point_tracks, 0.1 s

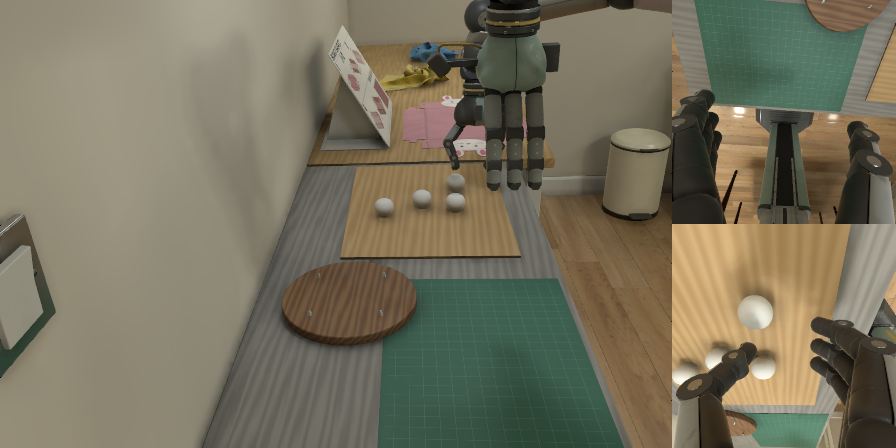R 304 -136 1409, 0 96 28, 100 2 -8, 54, tips 0 -37 145, 23 35 147, 0 35 147, -23 35 147. L 211 -88 788, 7 89 45, 10 -46 88, 126, tips 0 76 145, 23 -74 147, 0 -74 147, -23 -74 147. Base. Camera 617, -7 -89 -45
0: (474.7, 107.5, 1.376)
1: (454.7, 161.8, 1.412)
2: (488.4, 162.3, 1.405)
3: (0.000, -0.037, 0.145)
4: (0.023, 0.035, 0.147)
5: (0.000, 0.035, 0.147)
6: (-0.023, 0.035, 0.147)
10: (509.9, 54.6, 0.733)
11: (497.3, 132.6, 0.852)
12: (513.3, 174.8, 0.723)
13: (0.000, 0.076, 0.145)
14: (0.023, -0.074, 0.147)
15: (0.000, -0.074, 0.147)
16: (-0.023, -0.074, 0.147)
base: (0.000, 0.000, 0.000)

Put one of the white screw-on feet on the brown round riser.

0: (467.7, 106.2, 1.371)
1: (449.3, 161.0, 1.409)
2: (482.0, 159.4, 1.413)
3: (0.000, -0.036, 0.145)
10: (510.2, 54.4, 0.733)
11: (497.6, 132.4, 0.852)
12: (513.7, 174.6, 0.723)
